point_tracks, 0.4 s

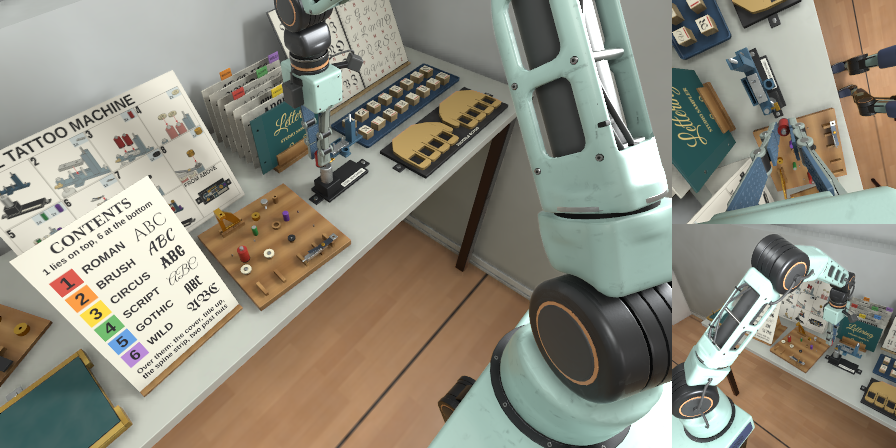R -34 -143 827, 5 65 76, 63 57 -53, 18. Base. Camera 682, -5 -65 -76
0: (312.5, 97.4, 0.736)
1: (312.1, 146.2, 0.837)
2: (323.9, 155.3, 0.816)
base: (0.000, 0.000, 0.000)

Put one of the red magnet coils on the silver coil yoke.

0: (326.0, 73.3, 0.756)
1: (326.6, 126.0, 0.852)
2: (333.6, 129.9, 0.842)
